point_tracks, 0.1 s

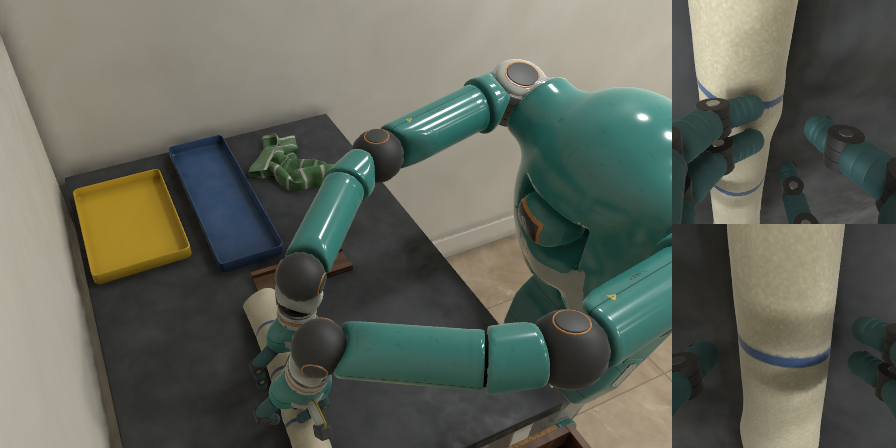R -78 255 1043, -12 76 64, 91 -17 37, 78, tips 0 -48 146, 12 47 146, -12 47 147. L -74 292 952, -23 59 77, -89 19 -41, 24, tips 0 21 145, 12 -20 147, -12 -20 147. Base. Camera 932, 0 -74 -67
0: (293.9, 327.3, 0.966)
1: (260.9, 381.4, 1.025)
2: (315.5, 366.1, 1.061)
3: (0.000, -0.048, 0.146)
4: (0.012, 0.047, 0.146)
5: (-0.012, 0.047, 0.147)
10: (301.2, 382.1, 0.859)
11: (273.6, 416.9, 0.943)
12: (299.7, 408.1, 0.961)
13: (0.000, 0.021, 0.145)
14: (0.012, -0.020, 0.147)
15: (-0.012, -0.020, 0.147)
base: (0.000, 0.000, 0.000)

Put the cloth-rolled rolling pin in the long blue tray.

0: (292.7, 333.8, 0.977)
1: (260.0, 386.9, 1.035)
2: (314.0, 371.7, 1.072)
10: (301.9, 383.7, 0.864)
11: (273.0, 418.7, 0.947)
12: (301.6, 409.1, 0.966)
14: (0.012, -0.028, 0.149)
15: (-0.012, -0.020, 0.146)
